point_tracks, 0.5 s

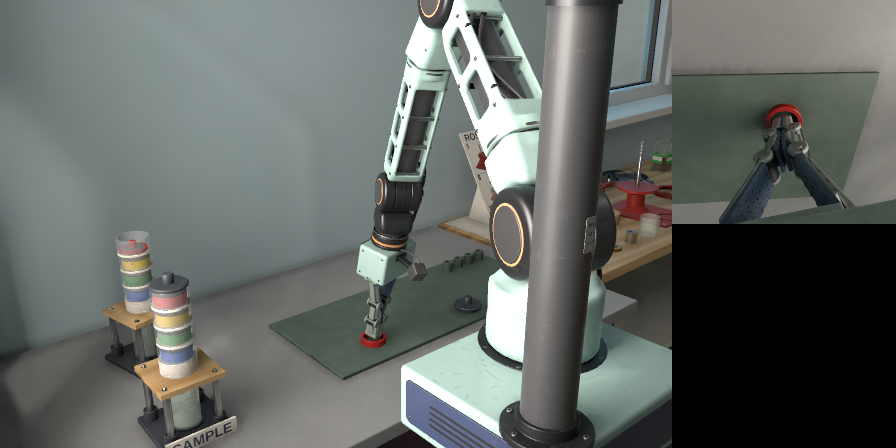R 73 194 1283, -12 89 44, -63 28 -72, 0. Base. Camera 1436, -3 -94 -34
0: (383.0, 271.6, 1.229)
1: (376.8, 324.1, 1.290)
2: (370.5, 328.3, 1.275)
base: (0.000, 0.000, 0.000)

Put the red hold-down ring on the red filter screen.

0: (383.0, 275.7, 1.232)
1: (379.5, 326.2, 1.298)
2: (367.9, 333.9, 1.271)
